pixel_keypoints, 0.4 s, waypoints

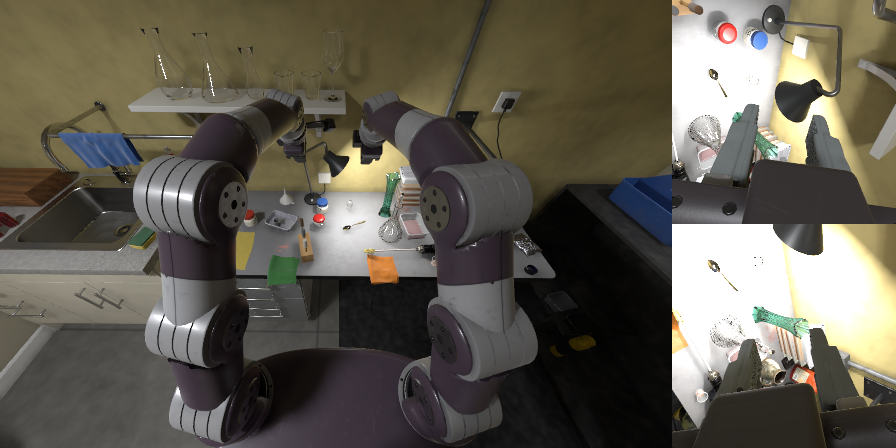R 88 -211 662, -1 3 100, 1 -100 3, 44. L -103 -216 663, -1 3 100, 1 -100 3, 43. Base. Head 0 48. Camera 1688, 1 -67 -74

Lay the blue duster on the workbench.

R536366502528408501530376501 L458364501466374501465405501 B518611500
